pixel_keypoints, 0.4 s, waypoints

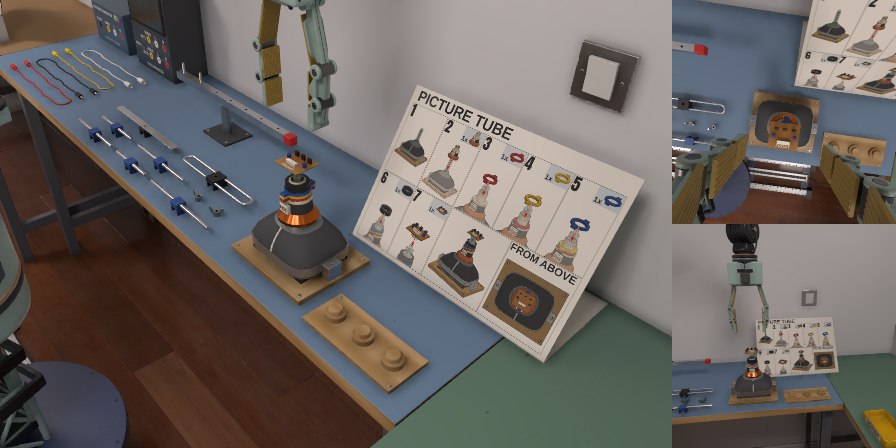R -63 -185 927, -1 80 60, 66 45 -60, 100. Base. Camera 710, 1 -80 -60

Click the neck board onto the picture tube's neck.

done
